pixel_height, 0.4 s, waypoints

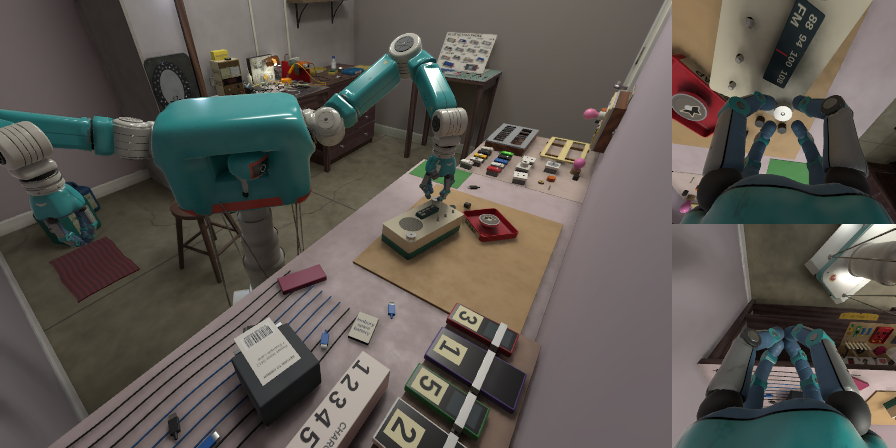R -561 421 521, 1 100 0, 99 -1 16, 5, tips 0 -9 124, 9 0 124, 0 9 123, -9 0 123. L 284 494 793, 1 100 0, -95 0 -31, 30, tips 0 22 123, 21 0 123, 0 -22 122, -21 0 123. Base. Camera 598, -1 60 80, 100 2 0

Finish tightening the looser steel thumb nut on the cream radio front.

R081238177500500500499t500500500i500500500m500500499r500500500 L416217117500500500502t500501500i502500500m500499501r498500500 B500500500
